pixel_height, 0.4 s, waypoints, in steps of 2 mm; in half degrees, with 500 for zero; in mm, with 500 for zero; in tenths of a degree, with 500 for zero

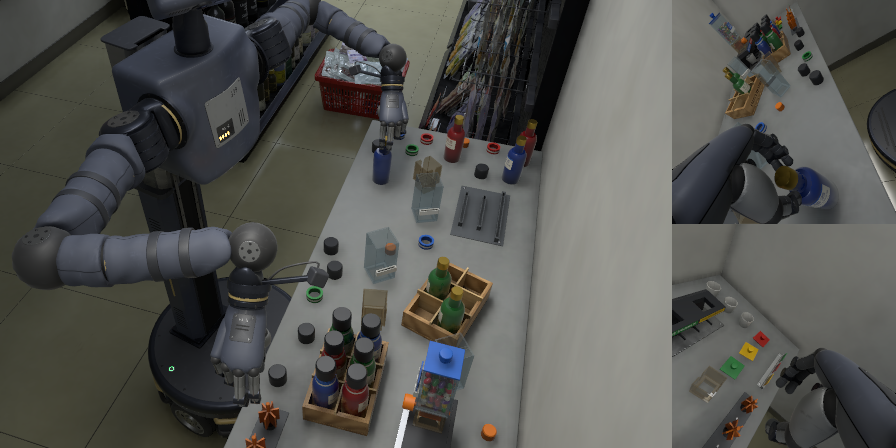R -111 836 495, 0 100 0, -15 0 -99, 38, tips 15 20 125, 23 74 125, 6 74 125, -10 40 66, -22 39 60. L 152 987 1336, 0 100 0, -2 0 100, 30, tips 15 -24 124, 24 -69 125, 6 -69 125, -10 -40 66, -21 -39 60. Base. Camera 1927, 1 70 71, 100 -2 0

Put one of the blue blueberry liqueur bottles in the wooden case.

R254380546500500500499t500500500i501499500m500500500r500500500l500500500 L383142467500500500488t500495500i500508500m500508500r500500500l501500500 B500500500
